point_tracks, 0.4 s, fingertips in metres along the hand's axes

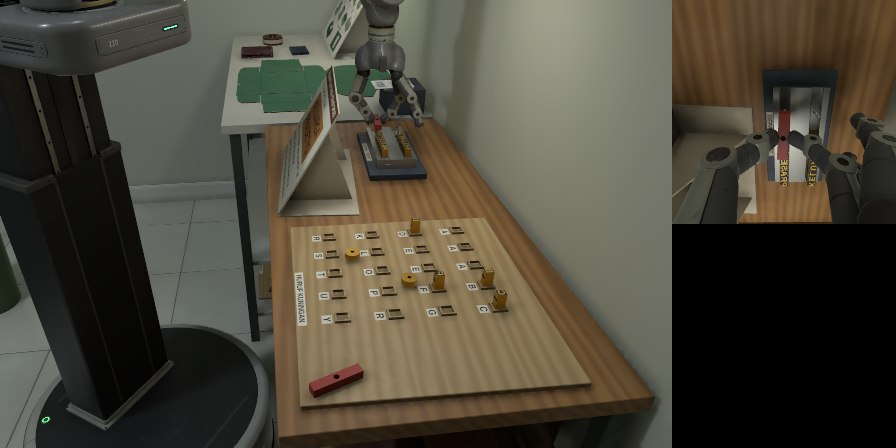R 99 -260 1287, 0 85 52, 100 -2 3, 9, tips 0 -18 175, 30 95 176, 0 14 177, -30 95 176. Base. Camera 1372, 0 -85 -53
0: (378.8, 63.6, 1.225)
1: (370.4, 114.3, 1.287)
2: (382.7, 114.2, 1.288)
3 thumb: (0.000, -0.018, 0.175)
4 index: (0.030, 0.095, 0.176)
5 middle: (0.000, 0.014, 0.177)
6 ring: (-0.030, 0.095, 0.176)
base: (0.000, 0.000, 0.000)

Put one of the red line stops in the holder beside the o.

0: (378.2, 63.3, 1.243)
1: (372.0, 113.2, 1.305)
2: (380.2, 113.0, 1.307)
3 thumb: (0.000, -0.008, 0.171)
5 middle: (0.000, -0.002, 0.170)
